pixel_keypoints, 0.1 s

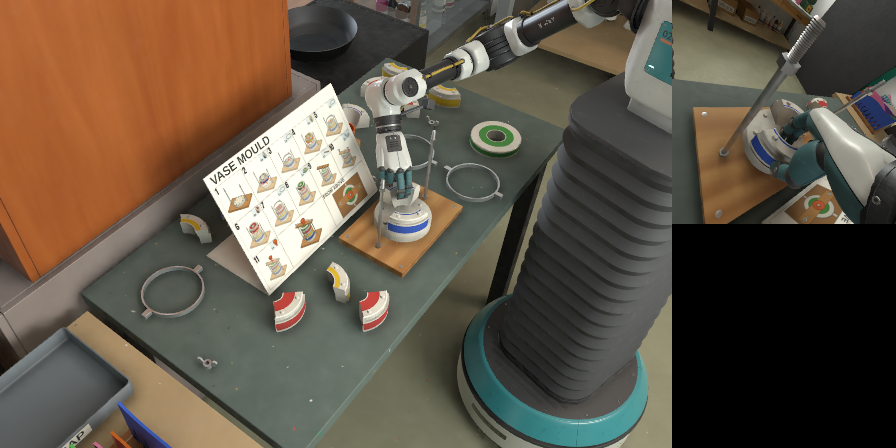R 152 -85 1563, 5 76 65, 16 63 -76, 28, tips 16 26 124, 24 68 125, 6 68 125, -10 43 56, -22 41 51. Base. Camera 1148, 0 -69 -72

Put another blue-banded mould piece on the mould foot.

R563384502561441498564453505t502518495i498490497m499491497r500500500l501500501 B500500500
